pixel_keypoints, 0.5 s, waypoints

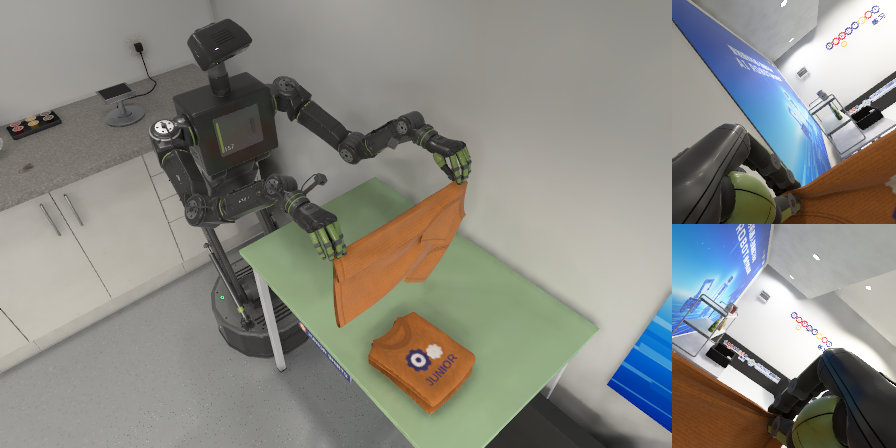R 8 64 1104, 45 88 12, 44 -11 -89, 0, tips 16 38 124, 21 51 126, 5 50 126, -12 47 122, -28 49 110. L 338 -122 1288, 44 89 11, -44 11 89, 0, tips 16 -37 125, 22 -51 126, 7 -51 125, -12 -47 122, -27 -49 110. Base. Camera 1986, -4 -73 -68

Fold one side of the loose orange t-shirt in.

R480472500t505541475i497474487m499486492r500501500l500500500 L603373500617433503624430497t506456474i496527486m498512494r500500500l500500500 B500500500
